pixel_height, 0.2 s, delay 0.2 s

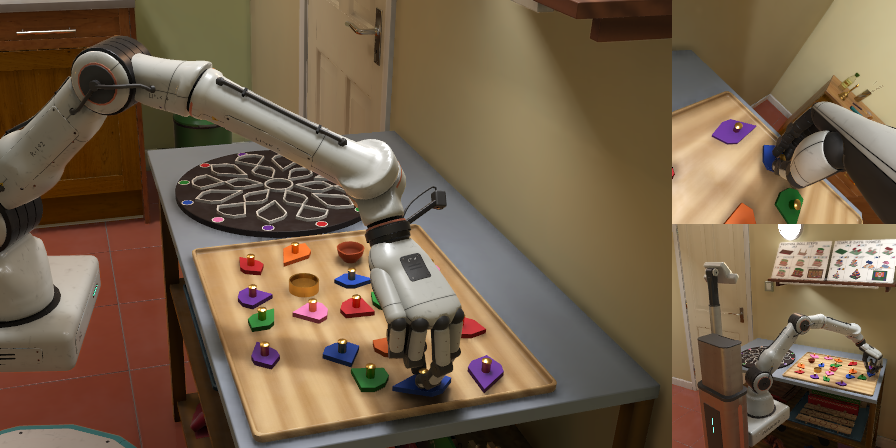R 147 746 1075, 1 100 0, 48 0 -88, 4, tips 22 52 176, 33 76 177, 9 79 178, -14 57 87, -30 57 78. Base. Camera 789, 1 43 90, 100 -2 0

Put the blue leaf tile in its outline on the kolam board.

R416335084500487500496t499505499i500499500m500497499r499502495l500502496 B500500500
